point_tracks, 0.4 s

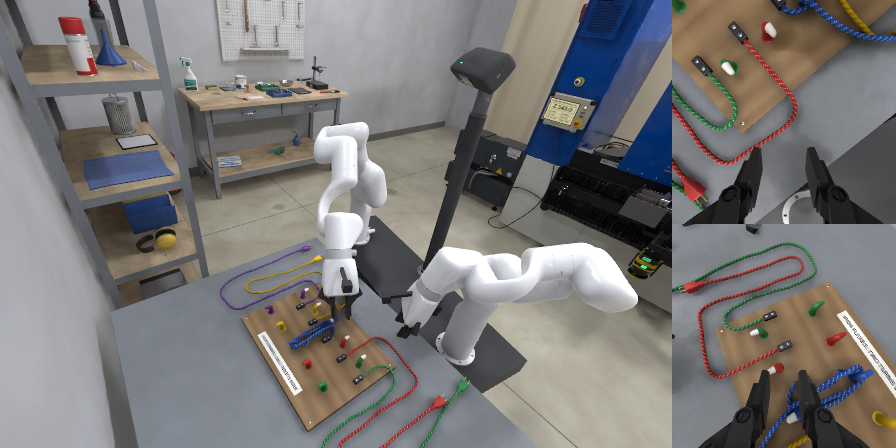R 14 249 924, 4 100 -5, -98 3 -19, 29. L 196 290 931, -33 77 55, 7 -56 82, 46. Camera 858, 8 -82 -56
0: (338.3, 267.8, 0.930)
1: (348.4, 309.2, 0.929)
2: (331.6, 310.6, 0.919)
10: (422.6, 296.7, 0.865)
11: (401.7, 314.3, 0.958)
12: (404.0, 332.9, 0.904)

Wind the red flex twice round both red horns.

0: (370.3, 280.2, 0.924)
1: (384.2, 319.8, 0.930)
2: (368.9, 323.9, 0.914)
10: (445.0, 323.8, 0.797)
11: (420.0, 344.6, 0.881)
12: (435.0, 365.5, 0.832)
